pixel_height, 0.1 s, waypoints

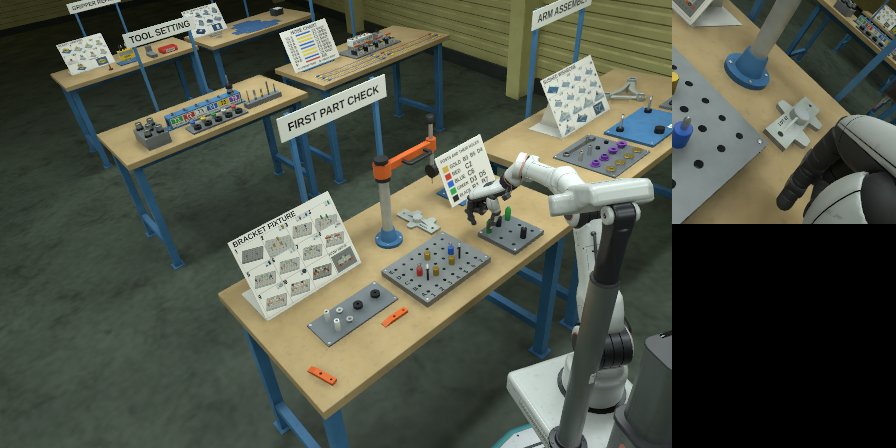R 385 1126 1494, -1 100 0, -78 -1 62, 22, tips 21 36 177, 21 97 178, 9 62 105, -14 57 94, -30 55 85. Base. Camera 1211, -8 57 81, 99 14 0

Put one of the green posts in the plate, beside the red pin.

R487220078501510499499t500499500i500500500m500500500r500500500l500500500 B500500500
